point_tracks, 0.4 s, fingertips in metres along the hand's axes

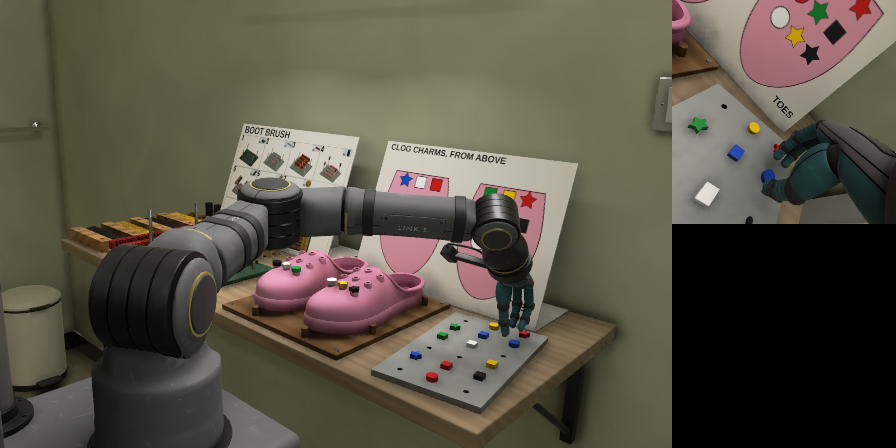R 280 162 975, -3 97 24, 69 -15 70, 25, tips 12 20 105, 20 58 105, 5 58 105. Base. Camera 420, 3 -97 -24
0: (517.9, 252.3, 0.946)
1: (503.4, 328.2, 0.959)
2: (517.3, 320.7, 0.990)
3 thumb: (0.012, 0.020, 0.105)
4 index: (0.020, 0.058, 0.105)
5 middle: (0.005, 0.058, 0.105)
base: (0.000, 0.000, 0.000)

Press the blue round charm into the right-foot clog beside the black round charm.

0: (521.7, 267.2, 0.950)
1: (507.6, 342.7, 0.963)
2: (521.2, 334.6, 0.995)
5 middle: (0.005, 0.057, 0.106)
